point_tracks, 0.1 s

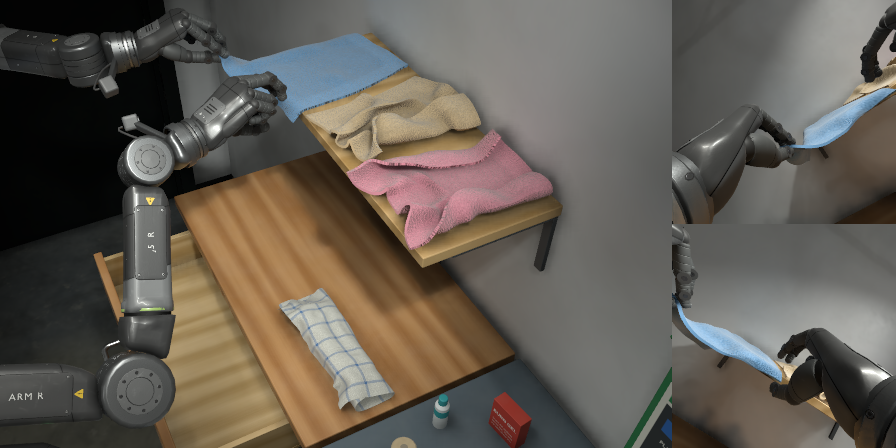R -104 -176 1145, 65 2 76, 40 -86 -32, 40, tips 15 19 124, 24 74 126, 6 74 125, -10 40 66, -21 39 60. L -200 -294 1269, 81 22 54, -50 73 46, 0, tips 15 -38 125, 25 -51 126, 9 -52 126, -10 -43 56, -22 -42 51. Base. Camera 1771, -1 -73 -68
0: (207.2, 97.6, 1.054)
1: (260.8, 126.3, 1.155)
2: (275.2, 91.1, 1.135)
3: (0.015, 0.019, 0.124)
4: (0.024, 0.074, 0.126)
5: (0.006, 0.074, 0.125)
6: (-0.010, 0.040, 0.066)
7: (-0.021, 0.039, 0.060)
10: (151.8, 25.6, 1.204)
11: (215.7, 55.9, 1.273)
12: (220.8, 46.1, 1.264)
13: (0.015, -0.038, 0.125)
14: (0.025, -0.051, 0.126)
15: (0.009, -0.052, 0.126)
16: (-0.010, -0.043, 0.056)
17: (-0.022, -0.042, 0.051)
base: (0.000, 0.000, 0.000)

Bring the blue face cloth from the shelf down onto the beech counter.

0: (211.3, 100.6, 1.055)
1: (263.7, 128.7, 1.157)
2: (278.0, 93.3, 1.138)
6: (-0.010, 0.039, 0.065)
7: (-0.021, 0.039, 0.059)
10: (151.8, 25.5, 1.204)
11: (215.7, 55.9, 1.273)
12: (220.7, 46.1, 1.264)
13: (0.017, -0.063, 0.115)
14: (0.020, -0.037, 0.121)
15: (0.006, -0.039, 0.119)
17: (-0.021, -0.042, 0.051)
